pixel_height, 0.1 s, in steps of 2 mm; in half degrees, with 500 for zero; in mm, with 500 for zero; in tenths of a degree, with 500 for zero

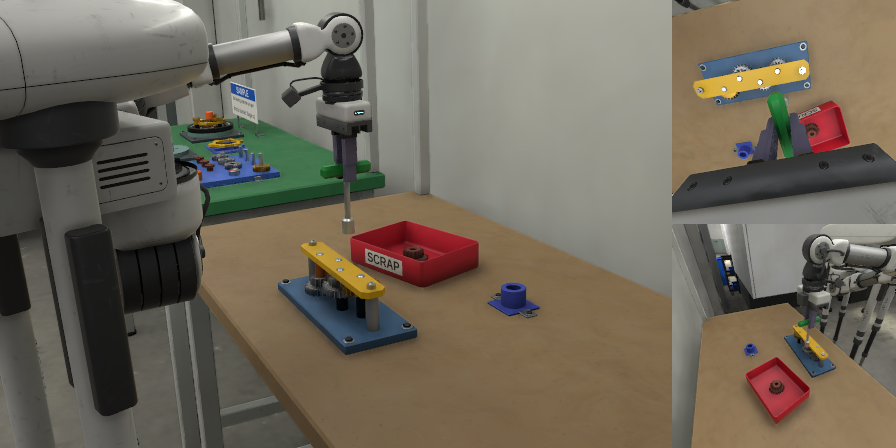R 1 306 1262, 0 100 0, -44 0 90, 17. Base. Camera 1340, -2 30 95, 100 5 0

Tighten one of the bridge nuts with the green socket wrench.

R328170518500481500491 B500500500
